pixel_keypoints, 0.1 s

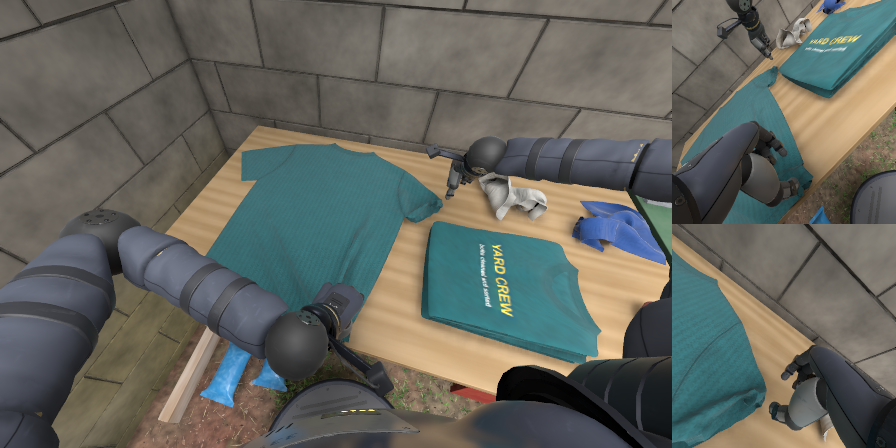R 325 -100 738, 0 62 79, 32 -74 58, 22, tips 15 21 124, 15 72 125, 6 43 74, -10 40 66, -21 39 60. L 19 194 505, 0 62 79, -49 69 -54, 21, tips 15 -21 124, 15 -72 126, 6 -44 74, -10 -40 66, -21 -39 60. Base. Head -10 52. Camera 1388, 0 -62 -79

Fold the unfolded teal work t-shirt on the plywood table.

R625404517609460518609447511t500500500i500500501m500500500r500500500l501500500 L513620523506670515515636523t500500500i500500500m500500500r500500500l500500500 B500500500
